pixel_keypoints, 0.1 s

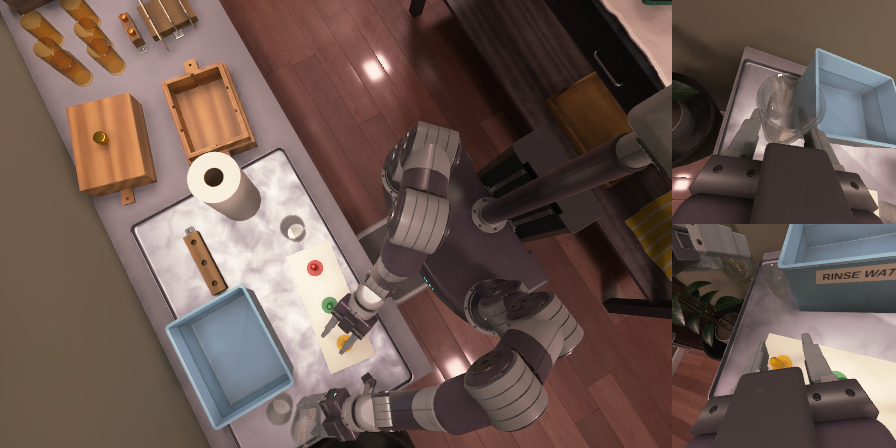R -1 290 955, -46 74 49, -75 -62 23, 49. L -58 442 879, -73 34 59, -46 -89 -5, 61. Base. Camera 1123, 1 -16 -99

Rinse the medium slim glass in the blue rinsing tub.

R515622499503683495482656498 L493781454447767459465804464 B500500500
